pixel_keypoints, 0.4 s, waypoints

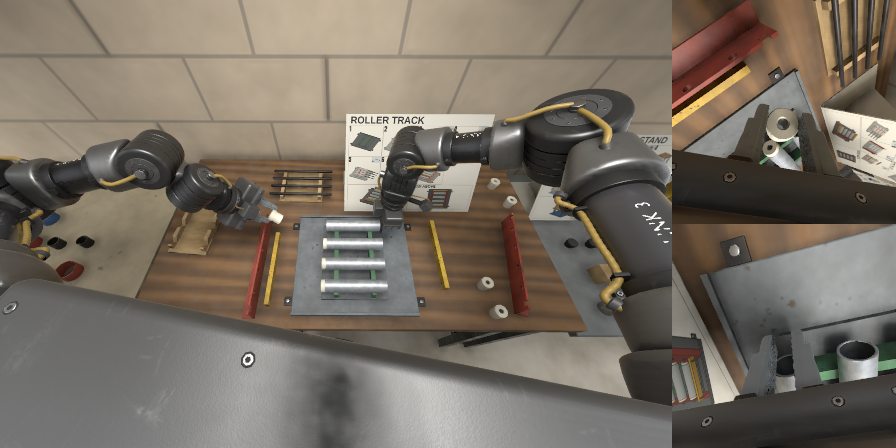R 148 7 724, 0 54 84, -1 84 -54, 16. L -182 -30 639, 41 18 89, 54 -84 -8, 31. Base. Head 10 57. Camera 662, 0 -54 -84

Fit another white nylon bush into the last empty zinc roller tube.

R555466500 L413457554451477529448488517 B500500500
